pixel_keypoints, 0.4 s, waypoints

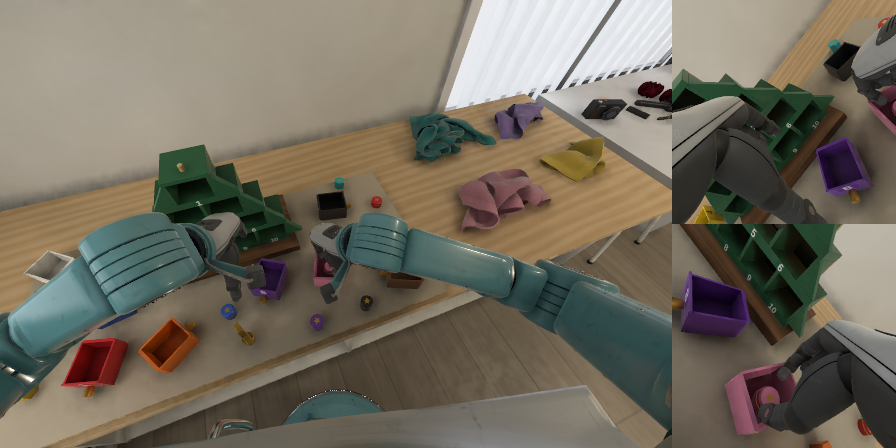R -17 79 554, 0 59 81, -59 -65 48, 21, tips 15 22 124, 15 70 125, 6 45 64. L -164 62 451, 0 59 81, 12 80 -59, 72, tips 15 12 123, 15 -106 124, 6 -43 74. Base. Camera 1314, 0 -59 -81

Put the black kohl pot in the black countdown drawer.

R490499477498563478485539484t500499500i500502500m500499509 L377489500400589504406522497t500500500i500500500m500500500
